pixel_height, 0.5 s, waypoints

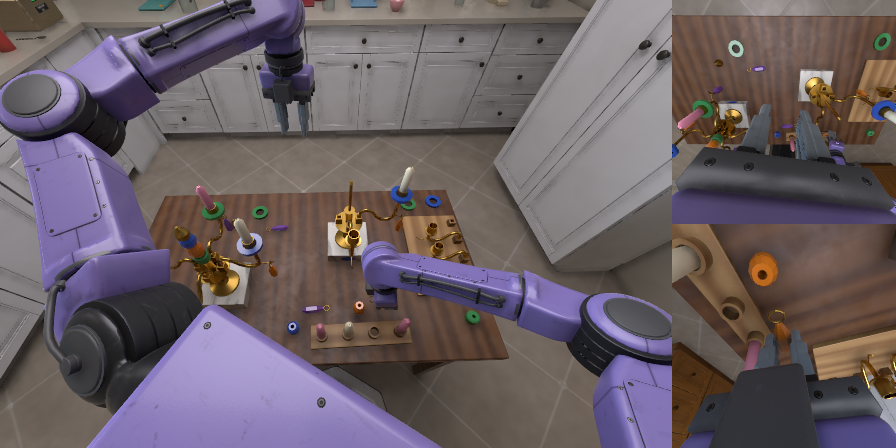R 139 667 230, 23 97 -1, 9 -1 100, 19. L -93 341 514, 0 100 -1, 99 0 -15, 35. Base. Head 29 54. Camera 746, 0 81 58, 100 0 0

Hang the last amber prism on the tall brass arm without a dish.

R373299112516561541481 L294126404 B500500500 E499500
